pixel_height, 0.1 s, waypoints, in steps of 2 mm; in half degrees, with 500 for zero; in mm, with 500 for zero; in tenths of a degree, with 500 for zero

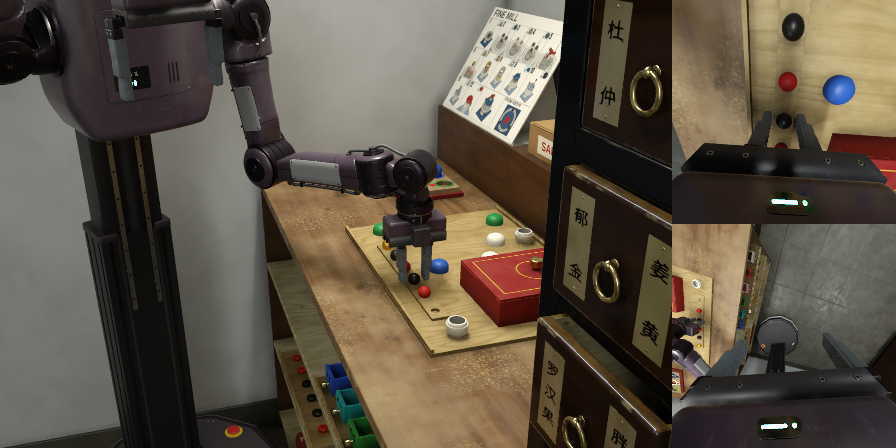R -211 180 895, 0 100 0, -80 0 -60, 110. L 127 629 1227, 0 100 0, 97 0 24, 35. Base. Camera 1521, -1 39 92, 100 4 0

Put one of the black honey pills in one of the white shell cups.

R172081671500500500500 L413273446500500499484 B500500499
